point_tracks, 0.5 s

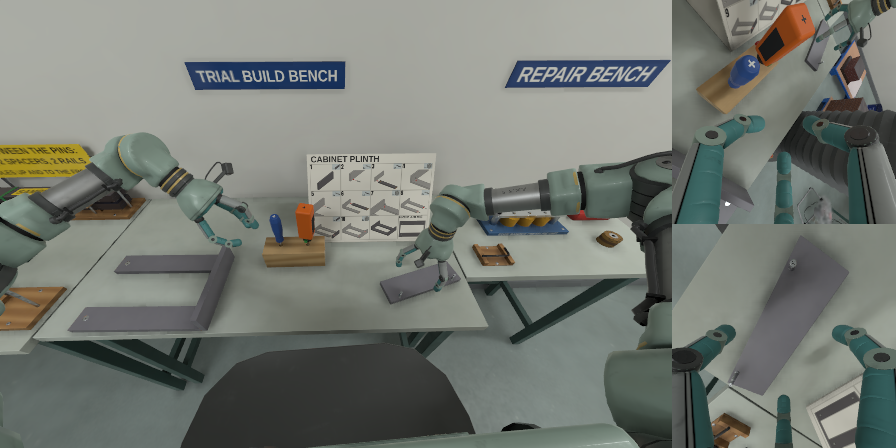R 256 127 657, 0 70 71, -31 -68 67, 119, tips 0 -68 147, 58 34 147, -59 34 147. L -218 13 537, 65 60 48, 75 -38 -54, 50, tips 0 33 146, 29 -16 146, -29 -16 146. Base. Camera 622, 0 -70 -71
0: (435.3, 239.6, 0.571)
1: (436.8, 286.8, 0.611)
2: (409.5, 248.3, 0.703)
3: (0.000, -0.068, 0.147)
4: (0.058, 0.034, 0.147)
5: (-0.059, 0.034, 0.147)
10: (197.1, 195.8, 0.480)
11: (252.1, 222.9, 0.518)
12: (236.6, 233.7, 0.556)
13: (0.000, 0.033, 0.146)
14: (0.029, -0.016, 0.146)
15: (-0.029, -0.016, 0.146)
base: (0.000, 0.000, 0.000)

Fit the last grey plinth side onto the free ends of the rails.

0: (432.9, 243.7, 0.584)
1: (434.5, 289.7, 0.623)
2: (408.0, 251.4, 0.716)
4: (0.059, 0.034, 0.147)
10: (197.0, 195.8, 0.480)
11: (252.1, 222.9, 0.518)
12: (236.5, 233.7, 0.556)
14: (0.029, -0.017, 0.146)
15: (-0.029, -0.017, 0.146)
